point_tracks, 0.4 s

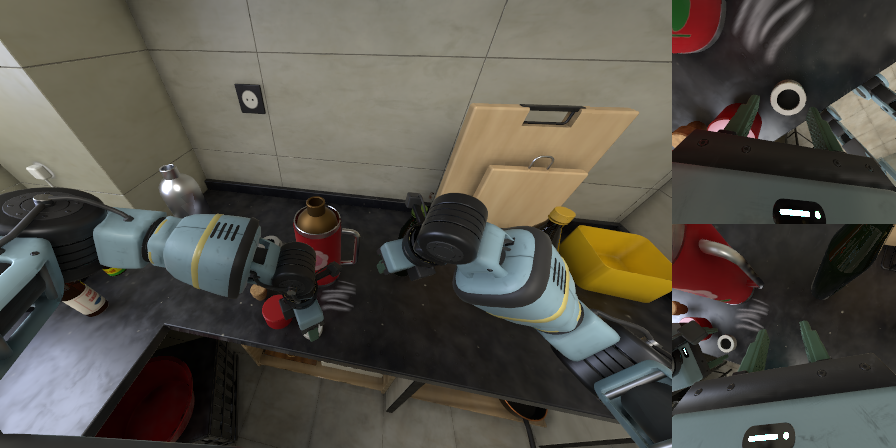R 123 87 480, -13 39 91, 95 -20 22, 44. L -66 228 528, 2 73 69, 44 61 -66, 66. Base. Head 3 43. Camera 568, 0 -73 -68
0: (418.8, 247.4, 0.370)
1: (378.7, 267.2, 0.473)
2: (405.6, 259.8, 0.487)
10: (300.5, 293.8, 0.446)
11: (313.7, 337.0, 0.500)
12: (300.7, 304.1, 0.557)
base: (0.000, 0.000, 0.000)
head: (0.046, 0.752)

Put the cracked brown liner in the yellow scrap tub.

0: (389.6, 220.9, 0.368)
1: (345.2, 238.8, 0.467)
2: (373.9, 227.2, 0.493)
10: (262.0, 269.6, 0.398)
11: (290.7, 314.4, 0.460)
12: (272.8, 284.6, 0.512)
head: (0.044, 0.751)
